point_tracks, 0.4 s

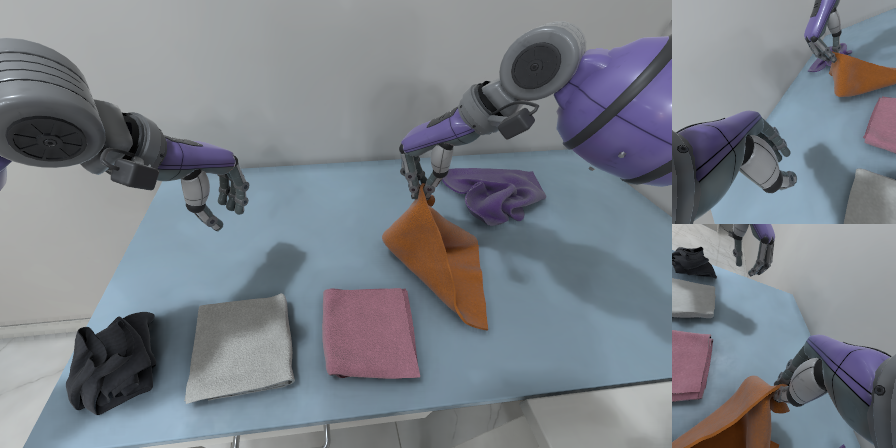R 139 -56 472, 8 73 68, -85 -31 43, 0, tips 14 37 126, 21 51 126, 6 48 126, -13 47 122. L -160 -15 414, 0 69 72, -48 63 -60, 24, tips 15 -28 125, 21 -66 126, 4 -67 125, -13 -67 121. Base. Head -6 46. Camera 1269, 0 -70 -72
0: (429.4, 119.1, 0.390)
1: (424.7, 191.2, 0.468)
2: (413.0, 188.0, 0.476)
3: (0.014, 0.037, 0.126)
4: (0.021, 0.051, 0.126)
5: (0.006, 0.048, 0.126)
6: (-0.013, 0.047, 0.122)
10: (195.7, 137.8, 0.327)
11: (214.0, 221.9, 0.401)
12: (235.4, 203.6, 0.427)
13: (0.015, -0.028, 0.125)
14: (0.021, -0.066, 0.126)
15: (0.004, -0.067, 0.125)
16: (-0.013, -0.067, 0.121)
base: (0.000, 0.000, 0.000)
head: (-0.098, 0.801)

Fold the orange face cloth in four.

0: (389.8, 121.0, 0.417)
1: (391.0, 189.4, 0.493)
2: (381.0, 185.9, 0.503)
3: (0.019, 0.075, 0.107)
4: (0.019, 0.029, 0.116)
5: (0.005, 0.037, 0.120)
10: (185.5, 138.2, 0.326)
11: (206.1, 222.5, 0.400)
12: (227.2, 203.9, 0.426)
15: (0.004, -0.066, 0.125)
head: (-0.100, 0.801)
